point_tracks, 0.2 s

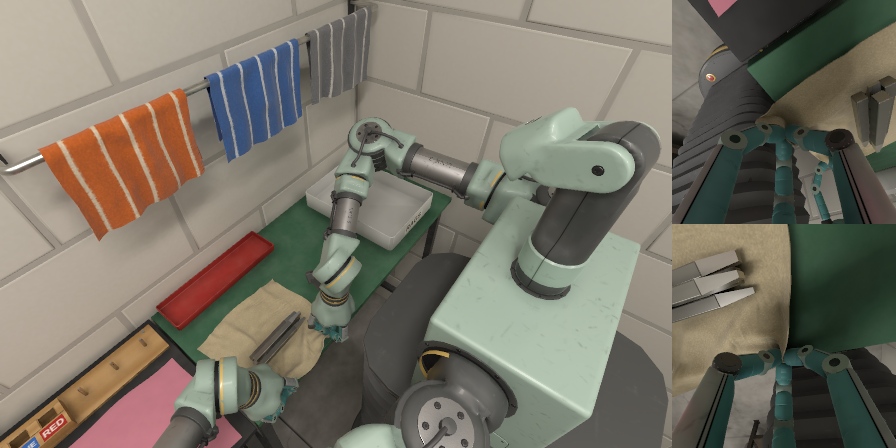R -12 254 855, -6 71 70, 99 -4 12, 1, tips 0 -9 143, 7 4 143, -7 4 142. L -109 352 745, 30 45 84, -77 -42 49, 0, tips 0 9 144, 5 -3 142, -5 -3 141. Base. Camera 1625, -3 -70 -72
0: (332.7, 302.2, 0.771)
1: (325.5, 330.5, 0.854)
2: (334.2, 329.9, 0.856)
3: (0.000, -0.009, 0.143)
4: (0.007, 0.004, 0.143)
5: (-0.007, 0.004, 0.142)
10: (254.0, 389.8, 0.644)
11: (278.9, 390.3, 0.750)
12: (285.6, 396.5, 0.740)
13: (0.000, 0.009, 0.144)
14: (0.005, -0.003, 0.142)
15: (-0.005, -0.003, 0.141)
base: (0.000, 0.000, 0.000)

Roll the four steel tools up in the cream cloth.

0: (331.4, 300.4, 0.768)
1: (319.4, 329.3, 0.850)
2: (338.9, 327.8, 0.855)
3: (0.000, 0.014, 0.127)
4: (-0.022, -0.013, 0.116)
5: (0.022, -0.013, 0.116)
10: (253.2, 387.1, 0.642)
11: (273.5, 384.8, 0.754)
12: (289.1, 399.3, 0.731)
13: (0.000, -0.014, 0.127)
14: (-0.022, 0.012, 0.117)
15: (0.021, 0.012, 0.117)
